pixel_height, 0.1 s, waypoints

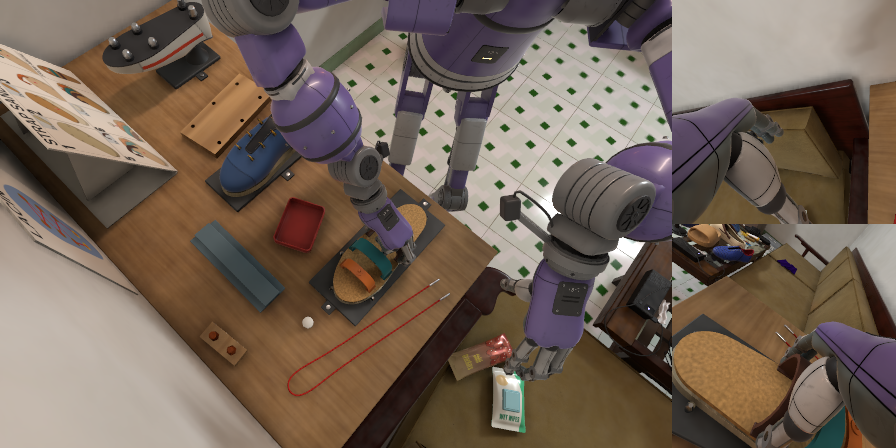R 142 765 281, -1 100 -2, 73 0 -69, 78, tips 15 0 125, 23 93 125, 6 93 125, -10 43 55. L 273 554 81, 0 100 0, 8 0 100, 96, tips 15 12 123, 21 -106 124, 4 -106 125, -13 -107 122. Base. Camera 814, 4 92 38, 100 -5 0

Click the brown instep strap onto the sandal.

R385240050500500500485t500510500i500495500m500495500r500500500 L510325259500500500500 B500500500
